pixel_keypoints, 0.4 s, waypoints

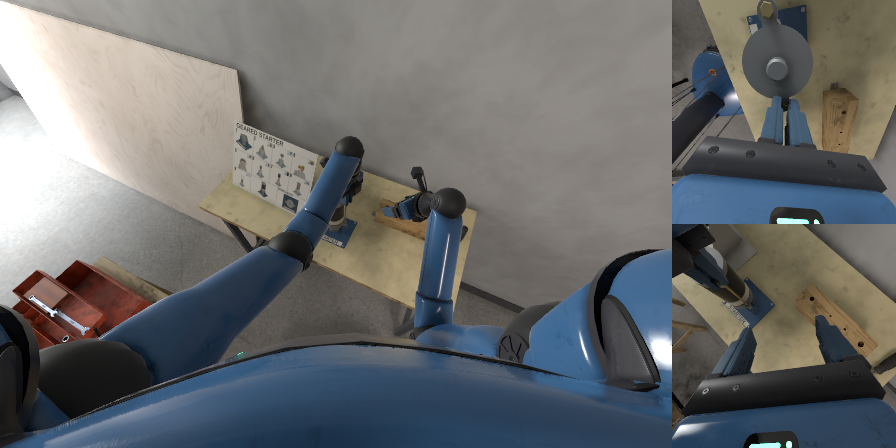R 196 -58 767, -27 -6 96, 88 -41 22, 80. L 37 -83 843, 0 51 86, 71 -60 36, 10. Base. Camera 922, 0 -51 -86

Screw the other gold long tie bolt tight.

R583470499 L511428499515461495502465503 B500500500
